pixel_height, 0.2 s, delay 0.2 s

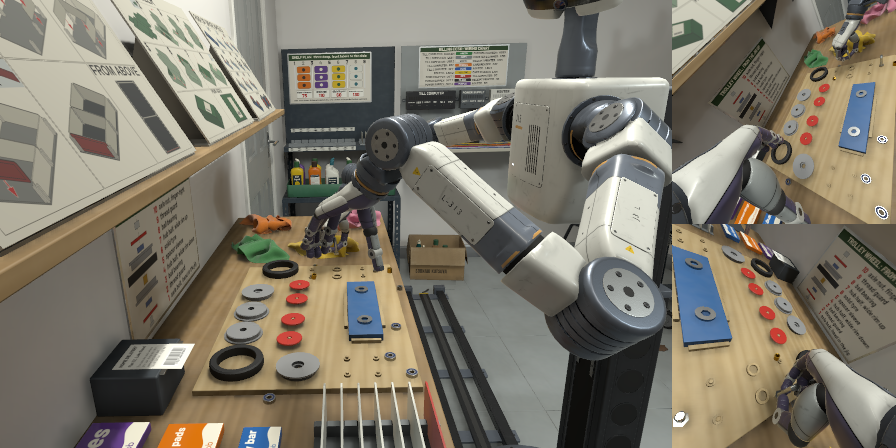R -17 462 1233, 0 100 0, -78 0 -62, 0, tips 18 35 106, 19 53 108, 6 44 67, -10 40 59, -21 40 54. L 14 279 727, 0 100 0, 76 0 -65, 96, tips 15 12 123, 21 -106 124, 4 -106 125, -13 -107 122, -28 -104 102. Base. Camera 522, -1 29 96, 100 2 0

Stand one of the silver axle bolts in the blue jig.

R338248094498490501500t501506497i501495497m500500496r499502497l500501497 L348255243 B500500500
